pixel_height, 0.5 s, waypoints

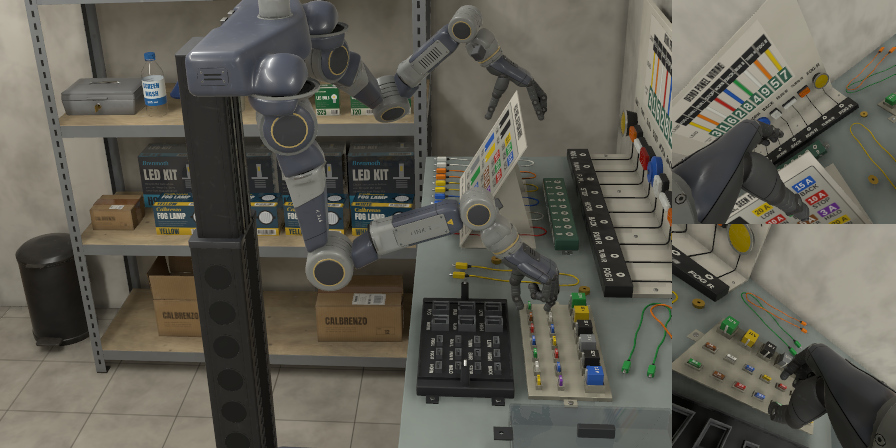R 340 939 1562, 0 100 0, 98 0 -19, 24, tips 15 18 124, 15 70 125, 6 44 74, -10 40 67, -21 39 60. L 373 712 2029, 0 100 0, -99 0 13, 96, tips 15 12 123, 21 -106 124, 4 -106 125, -13 -107 122, -28 -104 102. Base. Camera 1035, -2 43 90, 100 5 0

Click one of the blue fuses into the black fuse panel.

R534305091500500500477t500514499i501487499m500500500r500501499l500500499 L514114322500500500500 B500500500
